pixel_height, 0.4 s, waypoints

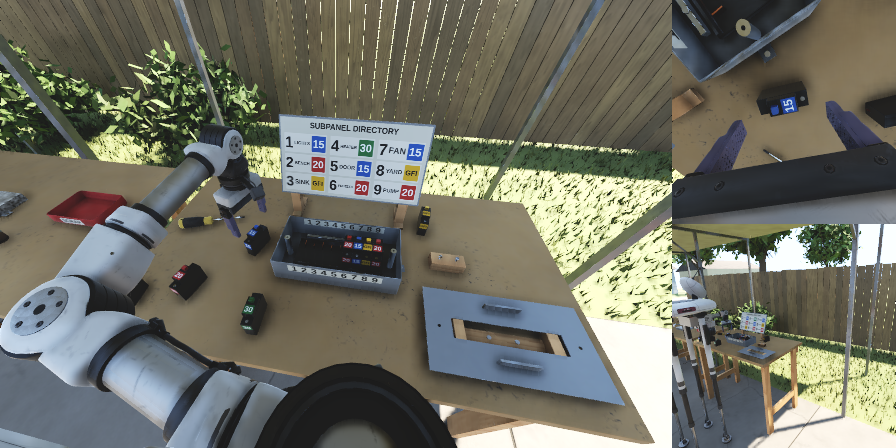R -234 468 472, 1 100 0, -45 0 -89, 96. Base. Head 10 46. Camera 584, 0 72 70, 100 0 0

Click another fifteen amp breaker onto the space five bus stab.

R256235044501499500500 B500500500
